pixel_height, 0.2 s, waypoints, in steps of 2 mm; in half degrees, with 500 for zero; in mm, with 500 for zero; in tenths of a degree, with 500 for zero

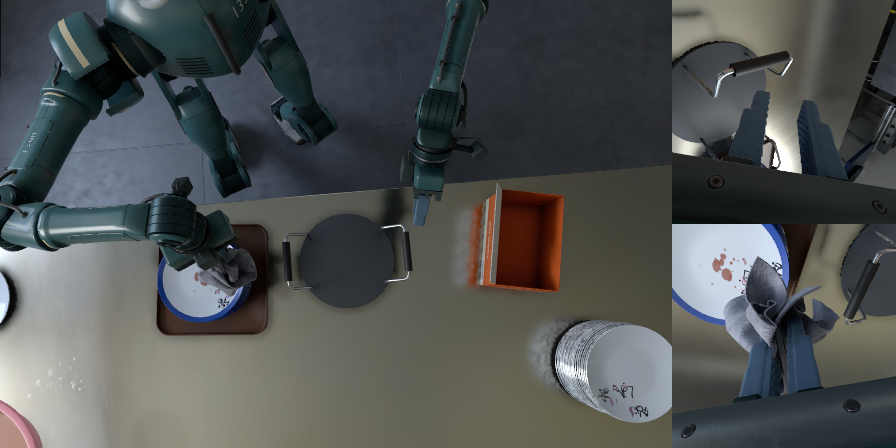R -228 931 69, 7 99 -15, 88 1 47, 7. L 137 956 145, -6 74 -67, -8 -67 -74, 24. Base. Camera 2000, -2 99 13, 100 2 0

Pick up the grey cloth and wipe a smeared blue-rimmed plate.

R217253535499501500499 L418212522500499500500 B431462385
